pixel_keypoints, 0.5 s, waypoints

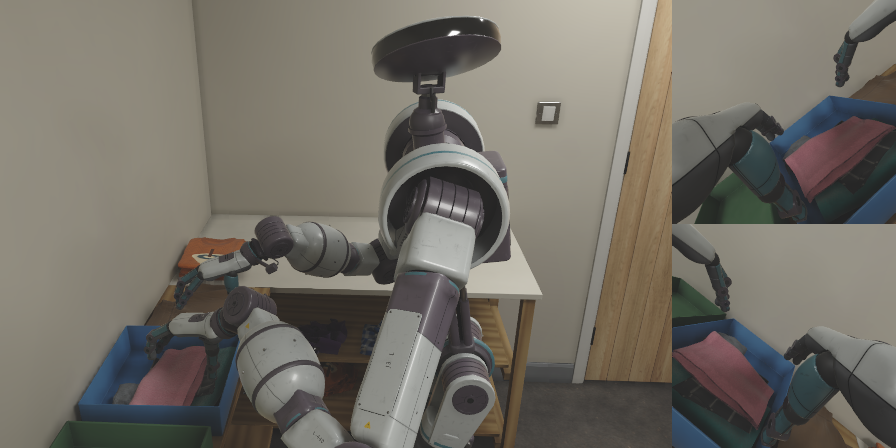R -331 212 1599, -31 89 35, -94 -23 -26, 119, tips 21 -12 152, 30 126 155, 6 128 155. L -339 307 1389, -29 84 47, 92 38 -11, 119, tips 21 12 152, 30 -128 154, 6 -129 155. Base. Camera 1815, 0 -91 -41

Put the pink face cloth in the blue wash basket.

R389539502401608503345588495t500498499i500504500m500502500 L360628476374711478321665480t501502499i500498500m500498500 B500500500
